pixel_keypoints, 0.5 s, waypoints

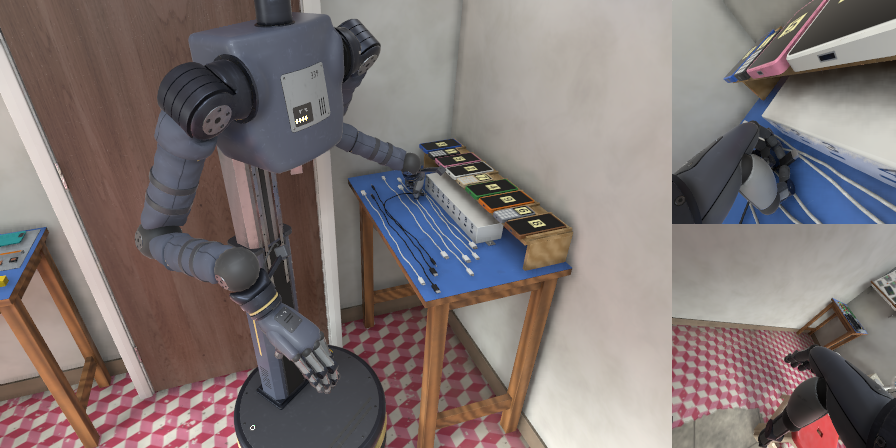R -55 254 815, 5 84 54, 87 22 -43, 96, tips 15 -12 123, 21 106 124, 4 106 125, -13 107 122, -28 104 102. L 305 -103 1670, 9 79 60, -30 60 -74, 2, tips 17 -34 105, 18 -60 108, 6 -43 73, -10 -40 65, -22 -40 58. Base. Camera 830, -5 -84 -54

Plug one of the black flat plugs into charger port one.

R464635501443690500497724501t500500500i500500500m500500500r500500500l500500500 L581416502580460504581457499t501492497i501508496m500500493r500500494l501500495
